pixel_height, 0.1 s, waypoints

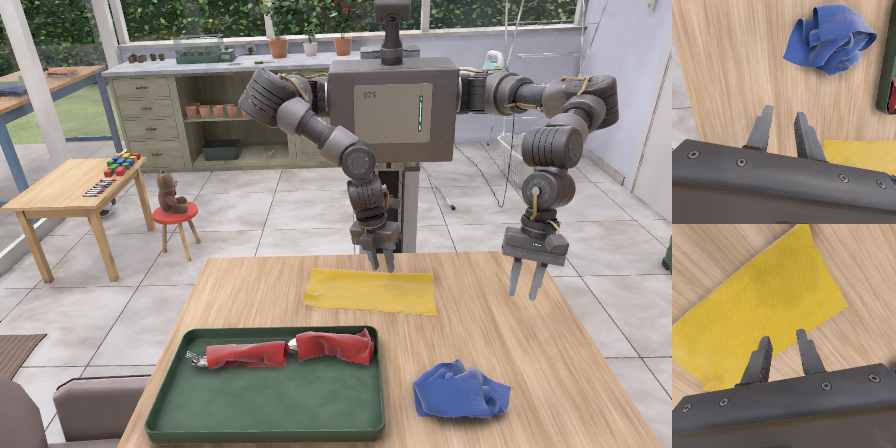R 88 653 979, 20 98 6, 85 -14 -51, 32. L 347 585 770, -15 97 -19, -95 -9 29, 28. Base. Camera 756, -2 48 88, 100 4 0

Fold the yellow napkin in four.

R401268087497480510500 L525296171503478498500 B500500500
